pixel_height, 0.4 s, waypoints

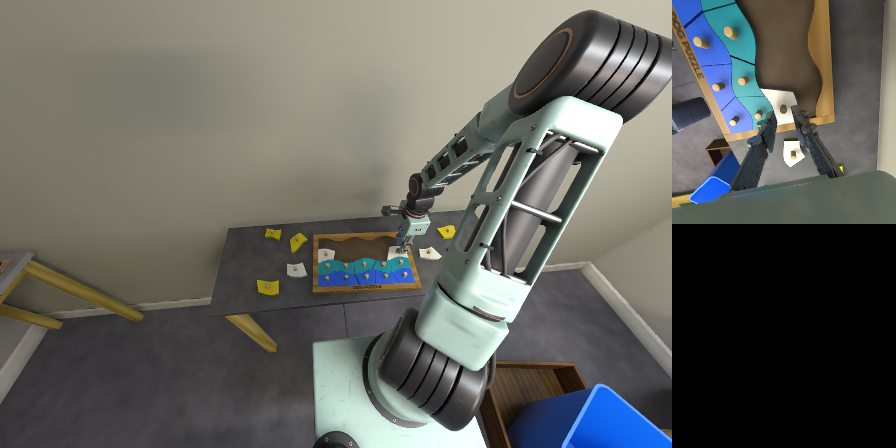R 229 672 442, 0 100 0, -10 0 99, 28. Base. Camera 741, 0 78 62, 100 0 0

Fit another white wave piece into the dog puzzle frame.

R421243096500500500500 B500500500
